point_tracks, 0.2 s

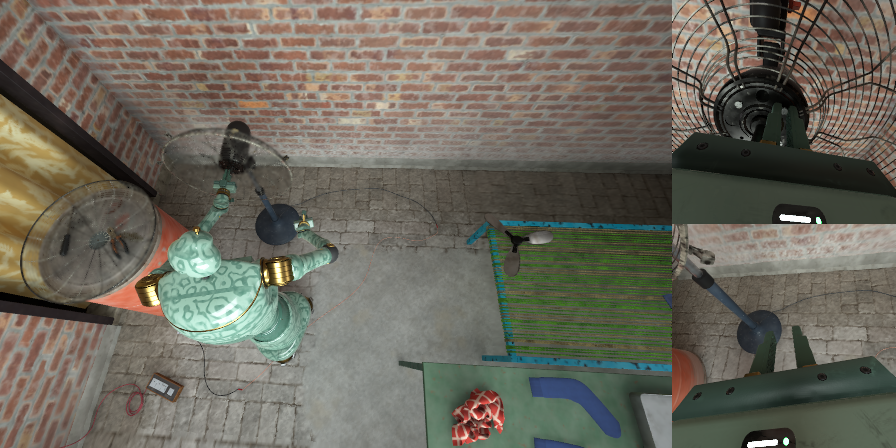R -198 -39 1807, -11 -40 91, 98 -20 3, 24. L -601 -290 1644, 4 -92 40, -100 -6 -4, 9. Base. Camera 2359, -4 -40 -91
0: (302.9, 224.5, 1.697)
1: (299.2, 217.3, 1.806)
2: (306.2, 215.9, 1.807)
10: (223.2, 189.9, 1.596)
11: (224.7, 170.9, 1.643)
12: (229.9, 171.3, 1.644)
base: (0.000, 0.000, 0.000)

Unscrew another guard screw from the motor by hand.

0: (302.9, 224.5, 1.697)
1: (299.2, 217.3, 1.806)
2: (306.3, 215.9, 1.807)
10: (223.3, 190.2, 1.596)
11: (223.7, 170.8, 1.639)
12: (231.0, 172.1, 1.648)
